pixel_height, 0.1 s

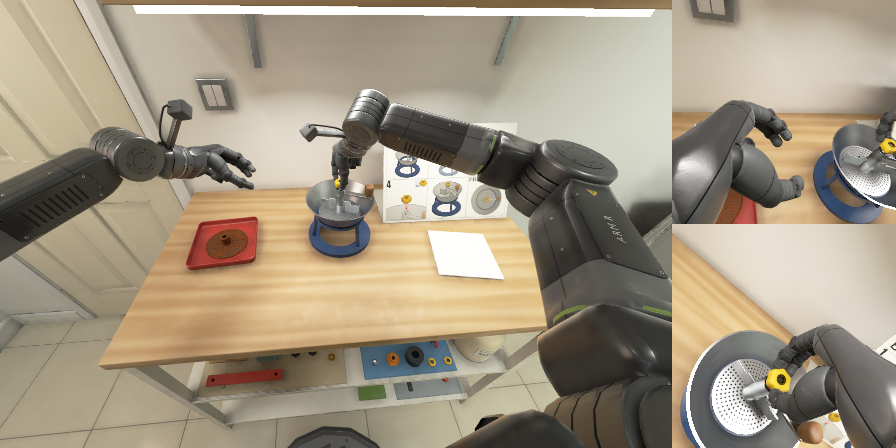R 17 354 545, -2 100 0, -18 0 98, 21, tips 15 31 124, 24 67 125, 6 67 125, -10 43 56, -22 41 51. L -198 309 491, 69 71 18, 25 0 -97, 44, tips 15 -17 124, 24 -76 125, 7 -76 125, -10 -40 66, -22 -39 60. Base. Head -20 41. Camera 552, 1 68 73, 100 -1 0

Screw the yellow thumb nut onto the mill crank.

R340181198500562499485t503517494i498490498m500489496r500499500l500500500 L247176243500500500499t500500500i500500500m500500500r500500500l500500500 B500500500
